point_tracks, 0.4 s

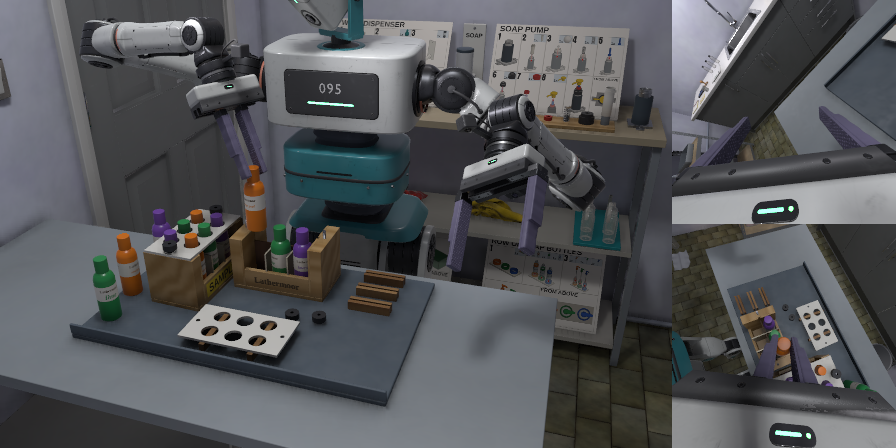R -152 -99 1208, 34 94 4, -76 31 -57, 22. L 228 44 987, -24 87 -44, -60 22 77, 128. Base. Camera 1541, -2 -89 -45
0: (228.5, 106.6, 1.203)
1: (261.2, 165.8, 1.220)
2: (241.8, 171.9, 1.196)
10: (498.9, 184.8, 1.039)
11: (451.5, 261.3, 1.044)
12: (528.9, 242.9, 0.930)
base: (0.000, 0.000, 0.000)

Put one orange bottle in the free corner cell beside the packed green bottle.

0: (230.2, 128.7, 1.221)
1: (258.3, 188.1, 1.232)
2: (249.1, 191.3, 1.221)
